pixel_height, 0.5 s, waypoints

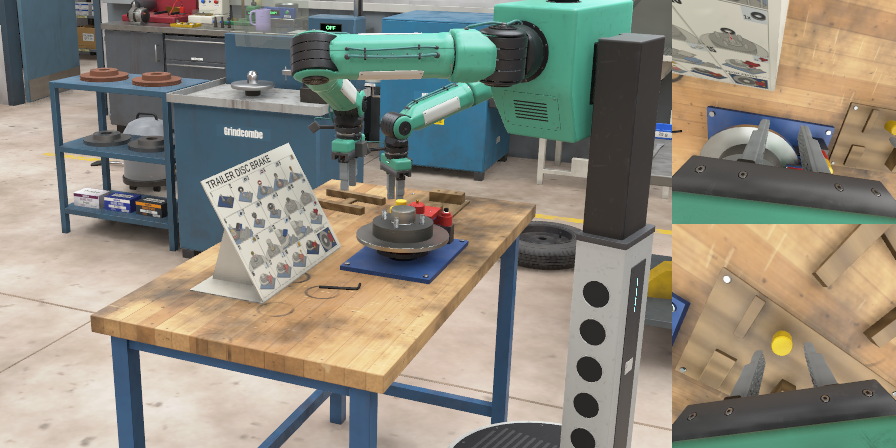R 172 749 2596, 0 100 0, -36 0 93, 50. L 34 640 2348, 0 100 0, 41 0 91, 37. Base. Camera 806, 0 30 95, 100 0 0

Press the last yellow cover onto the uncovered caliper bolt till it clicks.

R394200047500501501500 L348182166 B500500500
